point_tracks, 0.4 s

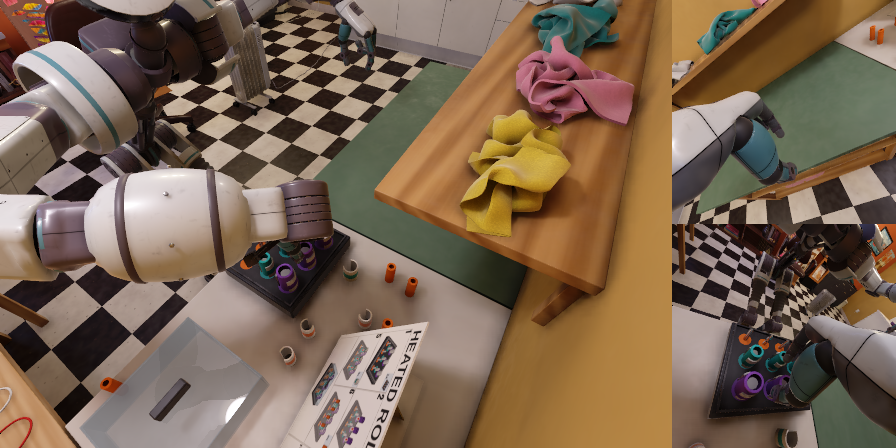R -103 46 707, 11 58 81, -54 -65 54, 30, tips 22 23 153, 22 93 155, 9 54 92. L 69 -512 1023, 3 62 78, -87 -37 33, 34, tips 21 -21 153, 21 -95 155, 9 -54 93. Base. Camera 722, -3 -62 -78
0: (273.6, 210.8, 0.610)
1: (293.6, 251.9, 0.694)
2: (283.1, 236.5, 0.721)
3: (0.022, 0.023, 0.153)
4: (0.022, 0.093, 0.155)
5: (0.009, 0.054, 0.092)
10: (357.6, 19.3, 0.928)
11: (349.3, 59.8, 1.031)
12: (364.4, 63.3, 1.014)
13: (0.021, -0.021, 0.153)
14: (0.021, -0.095, 0.155)
15: (0.009, -0.054, 0.093)
base: (0.000, 0.000, 0.000)

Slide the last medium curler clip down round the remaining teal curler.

0: (288.6, 208.4, 0.615)
1: (305.2, 253.2, 0.692)
2: (305.9, 234.4, 0.723)
3: (0.022, 0.022, 0.153)
4: (0.022, 0.092, 0.155)
10: (357.6, 19.3, 0.928)
11: (349.3, 59.8, 1.031)
12: (364.3, 63.3, 1.013)
13: (0.021, -0.020, 0.153)
14: (0.021, -0.096, 0.155)
15: (0.009, -0.055, 0.092)
